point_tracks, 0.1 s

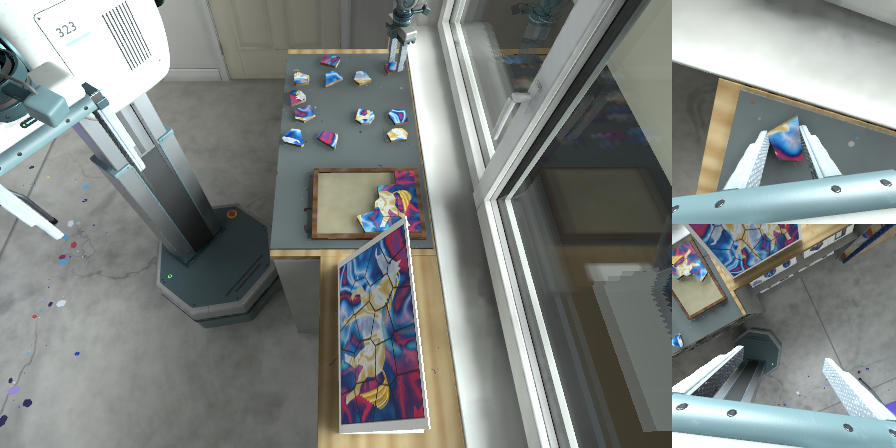R -334 -42 534, 0 50 87, -58 71 -40, 128. L 227 -613 1475, 0 50 87, 43 78 -45, 49. Base. Camera 1004, 0 -50 -87
0: (35.3, 131.5, 0.430)
1: (135.8, 158.2, 0.564)
2: (46.4, 230.5, 0.505)
10: (399.0, 33.4, 1.371)
11: (399.1, 67.8, 1.459)
12: (390.0, 57.0, 1.490)
base: (0.000, 0.000, 0.000)

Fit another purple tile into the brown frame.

10: (399.0, 32.7, 1.367)
11: (398.4, 66.5, 1.458)
12: (390.6, 57.2, 1.485)
